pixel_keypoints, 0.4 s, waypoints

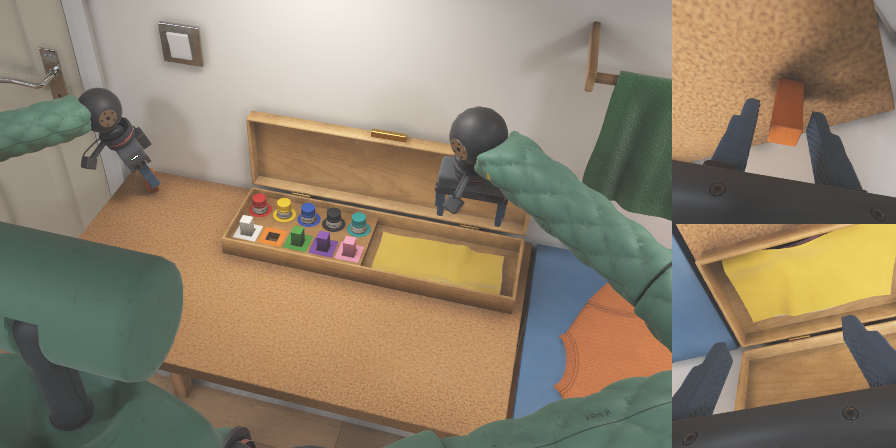R 234 -19 1335, 8 56 83, -96 -19 22, 90. L -410 -106 1675, 29 58 76, -53 -56 64, 40. Base. Camera 1882, 0 -74 -67

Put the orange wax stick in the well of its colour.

R636420500663491500601474500 L286373500310418498319436501 B500500500
